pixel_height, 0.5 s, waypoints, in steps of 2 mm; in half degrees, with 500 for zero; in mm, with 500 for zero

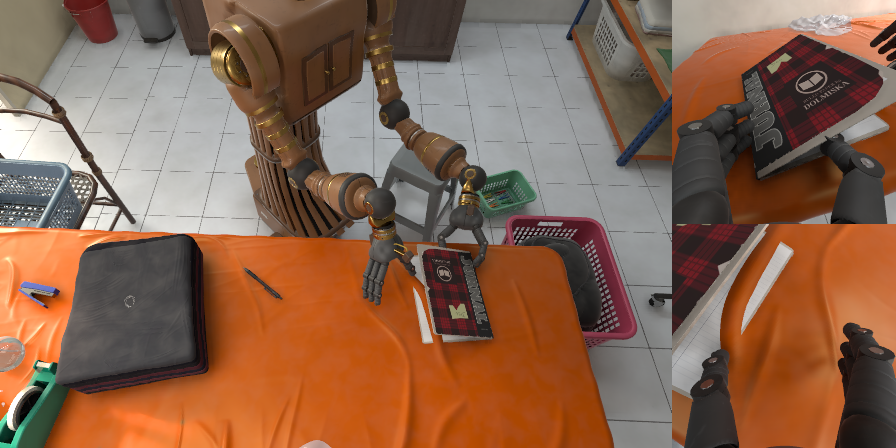R 148 1044 476, 18 83 -52, -79 -20 -58, 126, tips 0 -76 145, 23 74 147, 0 74 147, -23 74 147. L 342 1050 555, -21 34 -92, -95 15 28, 69, tips 0 44 145, 23 -42 146, 0 -42 146, -23 -47 146. Camera 1878, 0 84 54, 100 0 0

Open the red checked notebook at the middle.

R391283415500499502500t500500499i500500500m500500500r500500500 L468247439509485542506t500502500i500497500m500497500r500502500
